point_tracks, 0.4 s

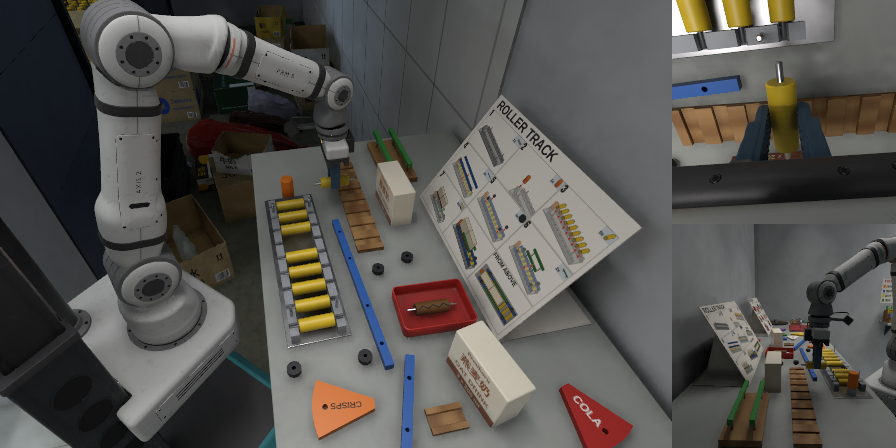R -5 -105 964, 2 72 69, -20 -68 71, 23. Base. Camera 683, -1 -72 -69
0: (331.6, 133.5, 0.881)
1: (334.8, 183.9, 0.949)
2: (331.0, 172.7, 0.980)
base: (0.000, 0.000, 0.000)

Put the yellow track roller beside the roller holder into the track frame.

0: (307.3, 157.9, 0.818)
1: (312.2, 209.3, 0.887)
2: (309.5, 199.4, 0.912)
base: (0.000, 0.000, 0.001)
